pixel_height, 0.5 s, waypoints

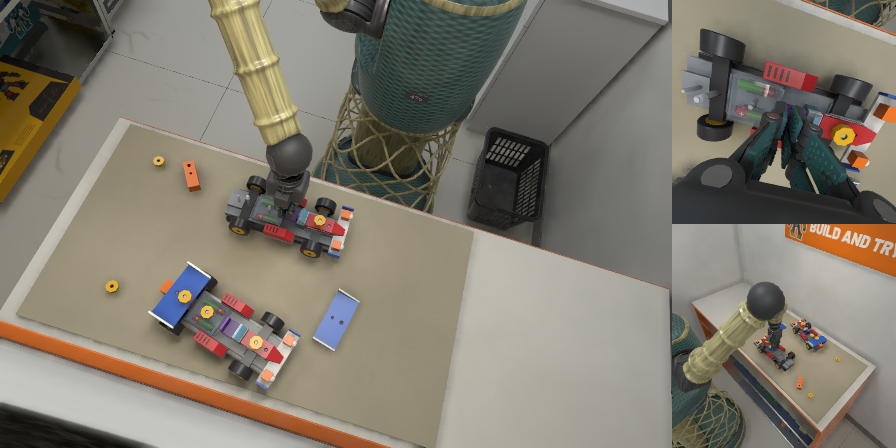R -8 975 473, 0 100 0, 96 0 -29, 6. Base. Camera 1083, 10 91 41, 99 -11 0

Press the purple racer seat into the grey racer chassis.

R286208096500499500494 B500500500
